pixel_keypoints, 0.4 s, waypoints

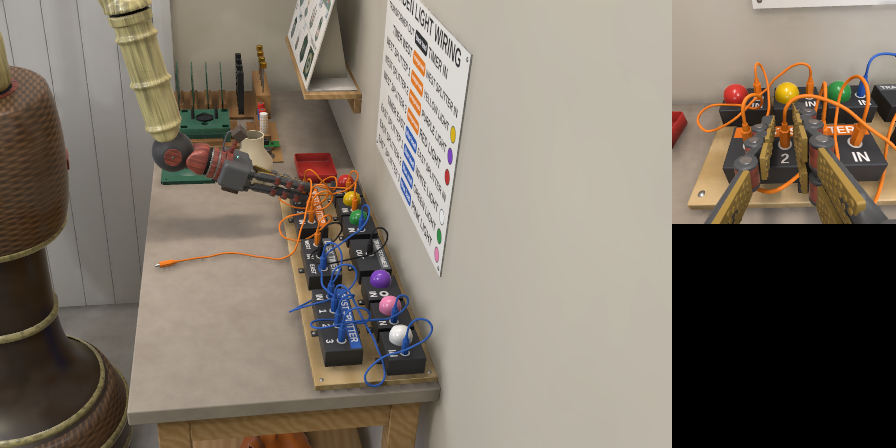R -72 -75 1596, 91 25 32, 16 50 -85, 19. Base. Camera 831, 5 -86 -51

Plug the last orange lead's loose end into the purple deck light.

R372379455421412469424425470 B500500500
